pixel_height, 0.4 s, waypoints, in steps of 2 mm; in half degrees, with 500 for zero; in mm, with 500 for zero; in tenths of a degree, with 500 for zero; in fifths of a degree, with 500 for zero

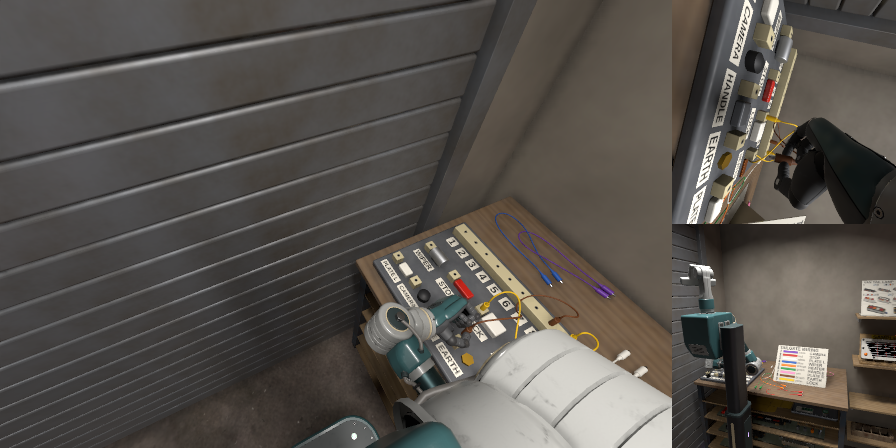R 288 622 193, 80 46 -38, 43 0 90, 1, tips 16 35 106, 19 56 107, 7 45 62, -10 43 55, -22 42 51. Base. Head -25 52. Camera 1592, 0 79 62, 100 0 0

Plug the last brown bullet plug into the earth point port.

R470333482500500500499t501508496i502492496m500500500r500500500l500500499 B500500500 E500500
